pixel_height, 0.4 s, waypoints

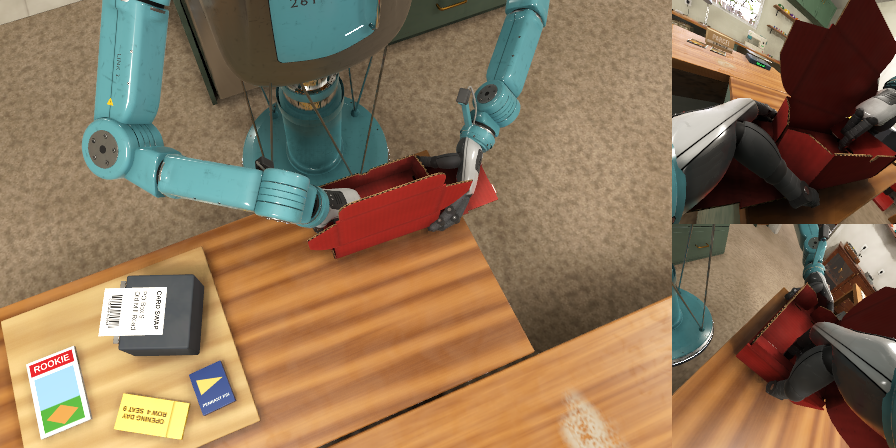R -10 898 353, -12 99 -5, 93 13 34, 21, tips 15 22 125, 15 72 126, 6 44 68. L 149 908 411, -87 37 -31, -32 3 95, 96, tips 18 19 119, 21 -114 120, 3 -107 124. Base. Camera 930, -1 93 37, 100 1 0

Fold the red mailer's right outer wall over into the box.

R333222036500500500498t501503499i500501500m500500504 L420195022500499500500t499498500i500507503m501501501 B500500500
